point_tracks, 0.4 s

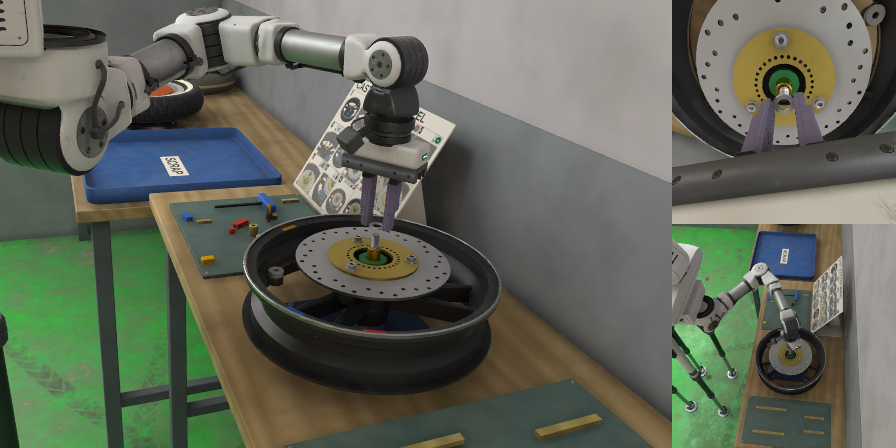R 60 -7 927, -8 91 40, -88 -25 39, 22. Base. Camera 541, 8 -91 -40
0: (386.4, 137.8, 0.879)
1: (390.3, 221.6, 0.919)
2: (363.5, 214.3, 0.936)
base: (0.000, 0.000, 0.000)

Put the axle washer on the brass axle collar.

0: (384.5, 154.3, 0.889)
1: (381.4, 234.6, 0.933)
2: (368.9, 231.0, 0.941)
